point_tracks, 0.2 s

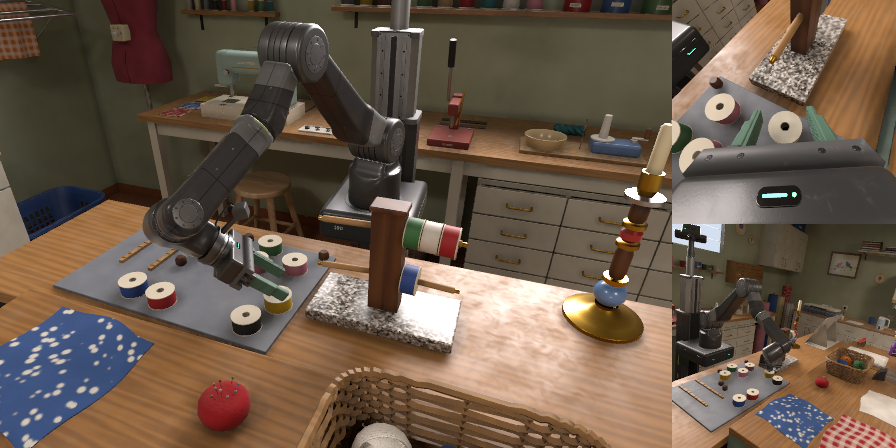R -107 108 855, 75 49 44, 19 47 -86, 63. Base. Camera 570, 0 -88 -48
0: (222.9, 250.9, 0.803)
1: (276.2, 268.6, 0.891)
2: (280.0, 294.4, 0.820)
base: (0.000, 0.000, 0.000)

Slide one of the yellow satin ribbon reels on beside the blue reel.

0: (224.0, 261.5, 0.813)
1: (276.5, 277.9, 0.902)
2: (280.3, 304.1, 0.830)
